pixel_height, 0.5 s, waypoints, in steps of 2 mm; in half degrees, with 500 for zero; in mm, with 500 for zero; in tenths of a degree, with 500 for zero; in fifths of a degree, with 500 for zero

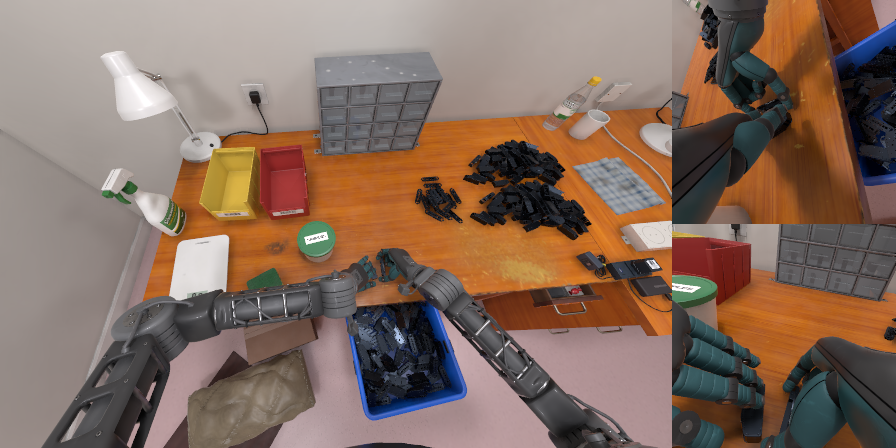R 143 706 201, -43 90 -2, -5 0 100, 36, tips 15 12 125, 15 81 125, 6 43 74, -10 40 66. L 29 684 144, -33 94 9, -78 -22 -58, 27, tips 55 -104 74, 27 -144 97, 5 -149 107, -17 -145 98. Base. Head -9 63. Camera 1472, 0 89 45, 100 0 0

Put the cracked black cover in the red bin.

R380266383500498501521t500486500i500514500m500500500r500500500 L343281416517516491502i500500500m500495495 B500500500
